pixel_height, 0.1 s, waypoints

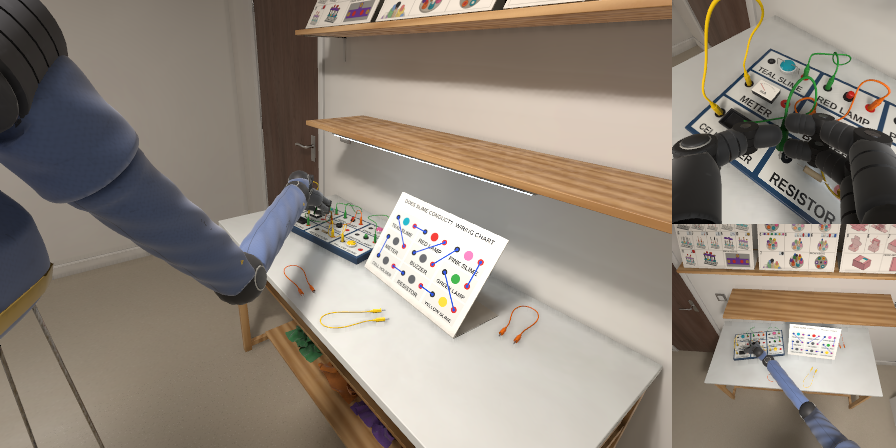R -74 576 1370, 18 69 70, 96 1 -26, 2, tips 0 -14 158, 15 10 160, -15 11 160. Base. Camera 691, 1 42 91, 100 -1 0

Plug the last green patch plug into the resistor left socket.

R318215081504499498498t500504497i500497498m500497499 B501500500
